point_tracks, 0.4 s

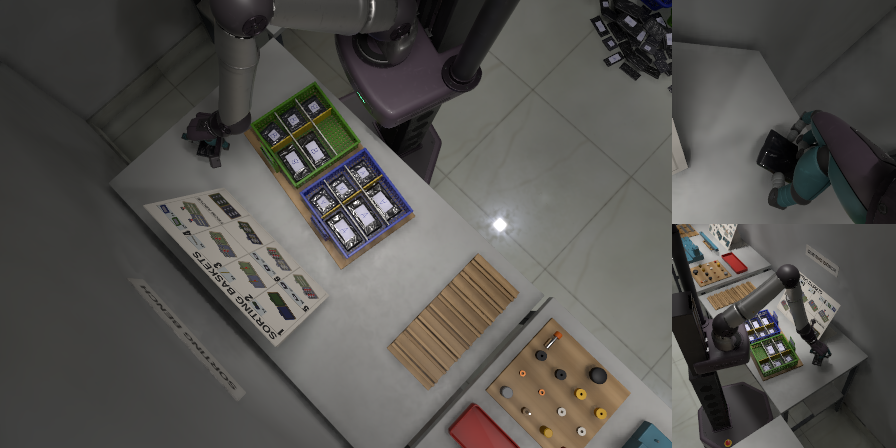R -346 -215 1212, 0 18 98, -98 -22 4, 31, tips 15 15 110, 16 77 108, 6 45 62, -10 42 56, -22 42 51. Base. Camera 1972, 0 -16 -99
0: (195.0, 127.4, 1.094)
1: (217.3, 146.5, 1.211)
2: (199.5, 142.6, 1.213)
3: (0.015, 0.015, 0.110)
4: (0.016, 0.077, 0.108)
5: (0.006, 0.045, 0.062)
6: (-0.010, 0.042, 0.056)
7: (-0.022, 0.042, 0.051)
base: (0.000, 0.000, 0.000)

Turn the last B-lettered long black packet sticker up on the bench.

0: (198.2, 113.4, 1.062)
1: (215.6, 142.0, 1.173)
2: (202.7, 139.1, 1.174)
3: (0.016, 0.025, 0.108)
4: (0.017, 0.068, 0.107)
